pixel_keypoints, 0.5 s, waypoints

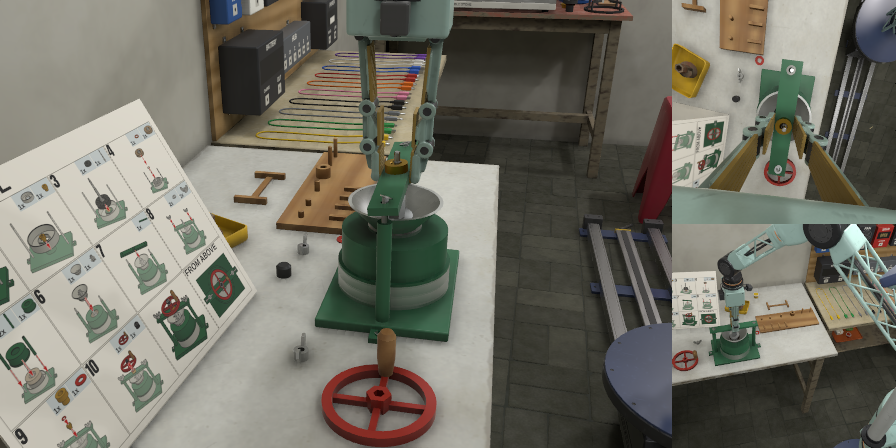R 79 -82 935, 1 91 43, 98 8 -19, 36. Camera 517, -1 -90 -43

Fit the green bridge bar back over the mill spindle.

R562279505551415501567416508
